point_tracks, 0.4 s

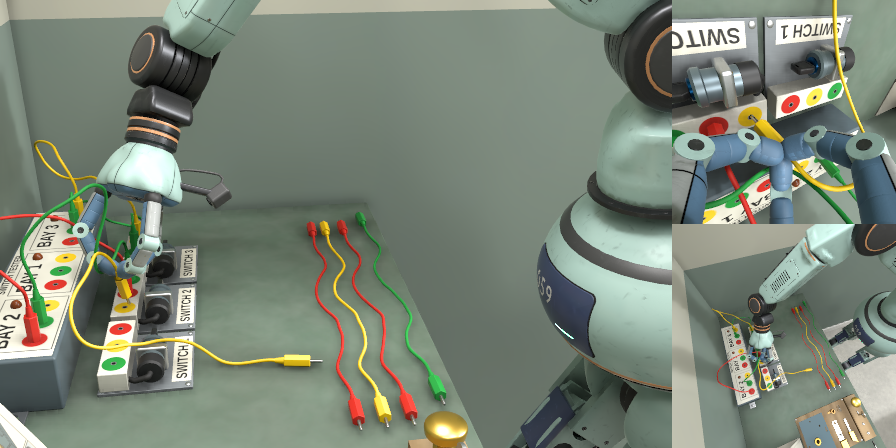R -244 58 845, -20 97 -14, -31 -20 -93, 1, tips 0 -9 130, 8 2 134, -9 2 133. Base. Camera 483, 0 -91 -42
0: (142.6, 172.1, 0.862)
1: (122.8, 276.0, 0.855)
2: (111.8, 273.5, 0.835)
3: (0.000, -0.009, 0.130)
4: (0.008, 0.002, 0.134)
5: (-0.009, 0.002, 0.133)
base: (0.000, 0.000, 0.000)

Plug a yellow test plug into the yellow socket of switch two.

0: (135.9, 178.4, 0.861)
1: (115.9, 282.3, 0.855)
2: (105.5, 280.2, 0.836)
3: (0.000, -0.008, 0.130)
4: (-0.002, -0.001, 0.127)
5: (0.001, 0.000, 0.127)
